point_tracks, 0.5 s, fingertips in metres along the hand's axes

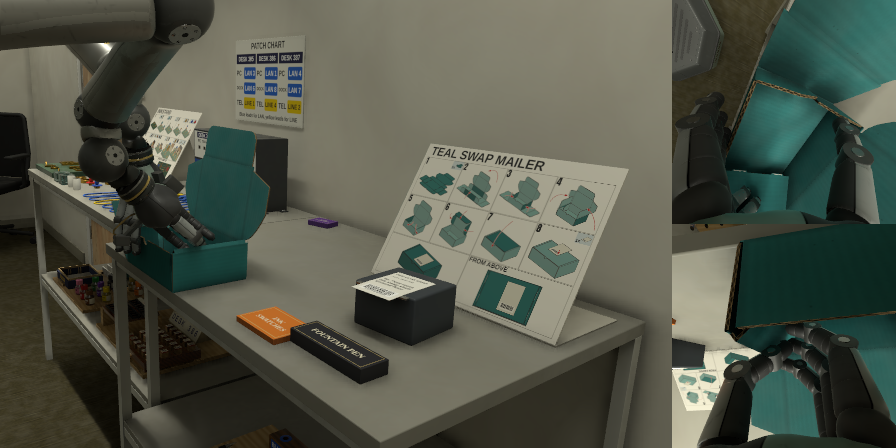R -253 37 1082, 54 62 57, -58 -21 78, 0, tips 0 1 141, 23 11 144, 0 11 148, -23 -2 143. L -376 14 1200, 8 91 40, 47 -39 79, 125, tips 0 69 148, 23 -74 147, 0 -74 147, -23 -73 147. Base. Camera 367, 4 -97 -22
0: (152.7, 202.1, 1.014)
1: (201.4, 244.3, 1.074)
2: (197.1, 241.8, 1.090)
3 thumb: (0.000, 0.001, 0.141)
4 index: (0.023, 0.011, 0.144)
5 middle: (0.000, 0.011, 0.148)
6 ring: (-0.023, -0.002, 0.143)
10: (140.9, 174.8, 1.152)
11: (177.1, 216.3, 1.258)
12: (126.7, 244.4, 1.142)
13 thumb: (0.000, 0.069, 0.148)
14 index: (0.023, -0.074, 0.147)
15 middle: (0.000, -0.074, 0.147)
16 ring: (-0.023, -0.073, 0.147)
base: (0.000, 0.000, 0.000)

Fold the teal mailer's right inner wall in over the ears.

0: (153.6, 203.0, 1.014)
1: (202.1, 245.5, 1.074)
2: (197.8, 242.9, 1.090)
3 thumb: (0.000, 0.004, 0.139)
4 index: (0.023, 0.010, 0.144)
5 middle: (0.000, -0.001, 0.144)
6 ring: (-0.023, 0.001, 0.144)
10: (147.4, 172.5, 1.153)
11: (178.2, 215.0, 1.262)
12: (130.6, 241.6, 1.140)
13 thumb: (0.000, 0.071, 0.147)
